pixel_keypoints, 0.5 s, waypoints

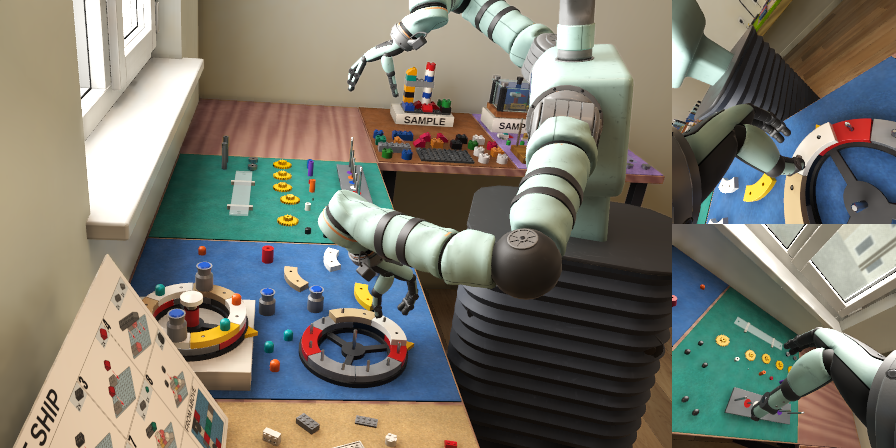R 82 -295 1498, -8 90 43, -96 -18 21, 81, tips 13 -10 103, 18 89 104, 3 90 105. L 94 145 1156, -10 90 44, -91 10 -41, 35, tips 13 -15 105, 18 -63 105, 3 -64 106. Base. Camera 1428, 8 -90 -43

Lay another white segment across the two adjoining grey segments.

R542216501558303501514294501 L544456645522539647552541630t500500500i500499500m500500500 B500500500
